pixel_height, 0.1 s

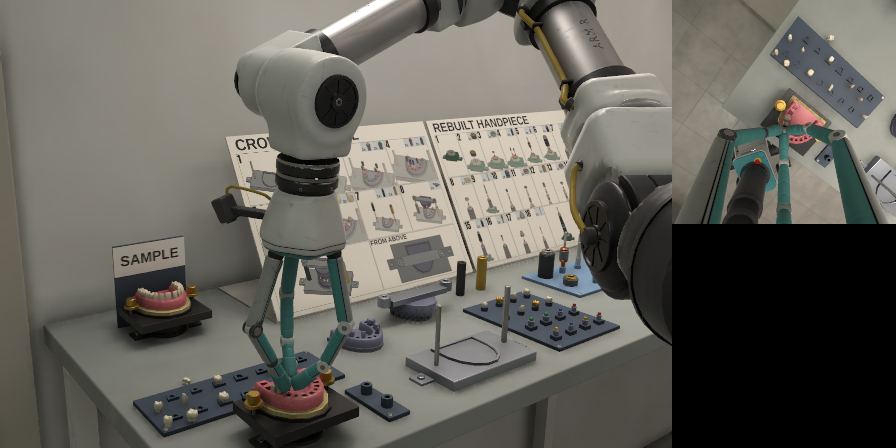R -42 339 679, -8 100 6, 71 1 71, 3, tips 0 -9 199, 8 6 199, -5 3 199. Base. Camera 417, 0 25 97, 100 -1 0

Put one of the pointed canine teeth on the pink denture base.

R291379076500500500497t500504498i495496498m503499499 B500500500
